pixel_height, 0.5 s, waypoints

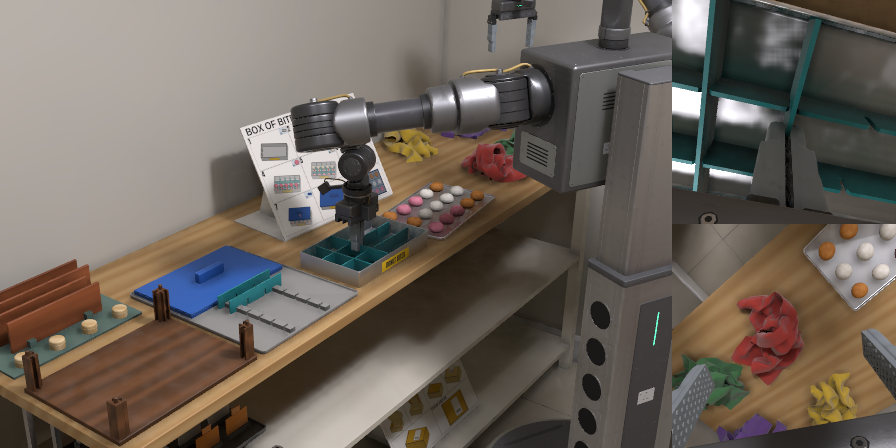R 460 580 2474, 0 100 0, -89 0 -45, 110. L 44 951 2023, 0 100 0, 61 0 79, 2. Camera 991, 0 41 91, 100 1 0

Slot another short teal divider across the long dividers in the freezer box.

R509044411500500500500 L356247031501500501498
